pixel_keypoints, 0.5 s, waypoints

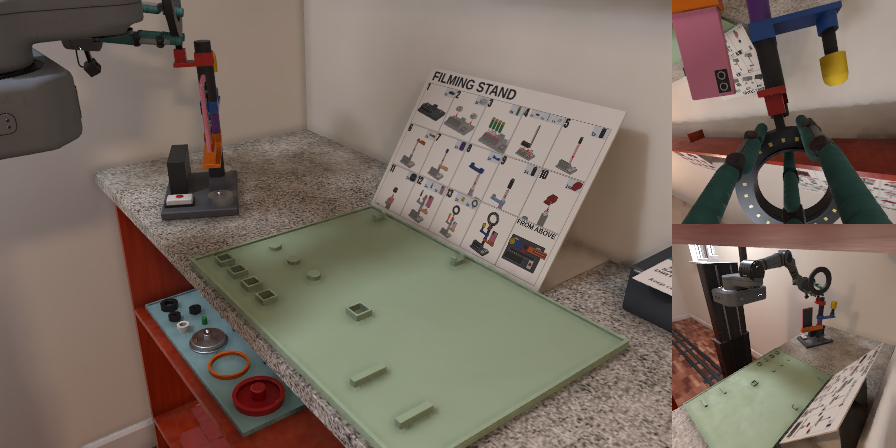R -301 -366 1155, 98 3 18, -18 11 98, 48. Camera 1386, -1 -90 -43

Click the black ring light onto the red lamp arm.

R259201495324198496328219492
